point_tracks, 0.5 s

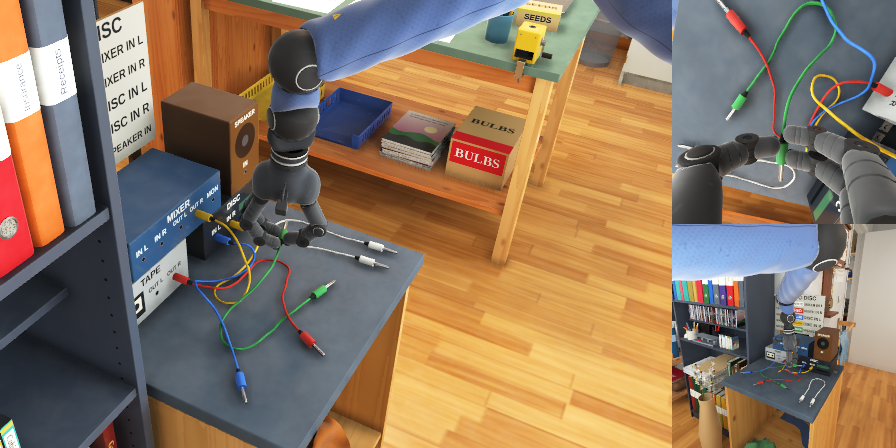R -97 30 1267, -12 74 67, -98 -17 1, 4, tips 0 -16 159, 15 8 161, -15 13 160. Base. Camera 873, 7 -80 -60
0: (284.8, 187.4, 1.187)
1: (286.2, 241.1, 1.267)
2: (272.8, 238.7, 1.267)
3: (0.000, -0.016, 0.159)
4: (0.015, 0.008, 0.161)
5: (-0.015, 0.013, 0.160)
base: (0.000, 0.000, 0.000)

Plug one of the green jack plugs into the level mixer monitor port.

0: (277.1, 165.8, 1.179)
1: (270.8, 218.5, 1.262)
2: (260.3, 220.3, 1.253)
3: (0.000, -0.003, 0.152)
4: (0.015, -0.003, 0.155)
5: (-0.015, 0.002, 0.155)
